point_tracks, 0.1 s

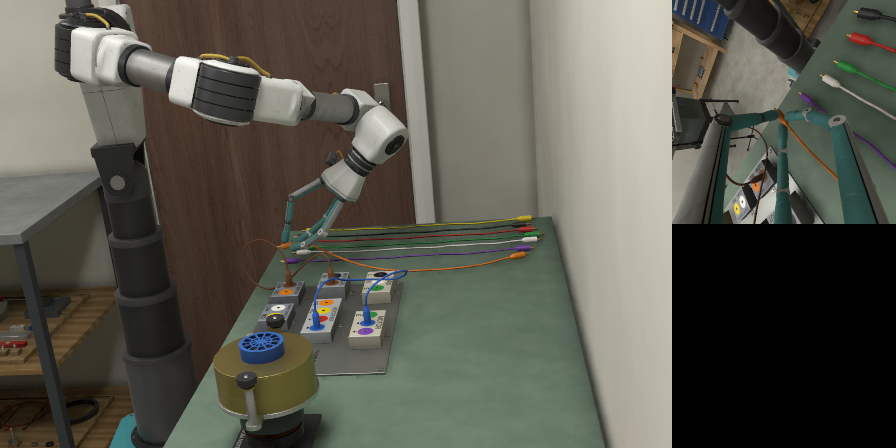R -86 38 1846, -61 73 31, 79 60 13, 11, tips 0 -16 200, 9 3 198, -10 3 198. Base. Camera 664, -11 -94 -31
0: (328.4, 197.9, 1.809)
1: (286.2, 237.3, 1.844)
2: (298.4, 246.5, 1.848)
3: (0.000, -0.016, 0.200)
4: (0.009, 0.003, 0.198)
5: (-0.010, 0.003, 0.198)
base: (0.000, 0.000, 0.000)

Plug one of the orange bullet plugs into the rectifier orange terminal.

0: (327.6, 170.6, 1.778)
1: (286.4, 214.5, 1.803)
2: (294.5, 220.3, 1.807)
3: (0.000, -0.015, 0.199)
4: (-0.002, 0.002, 0.195)
5: (0.001, 0.002, 0.195)
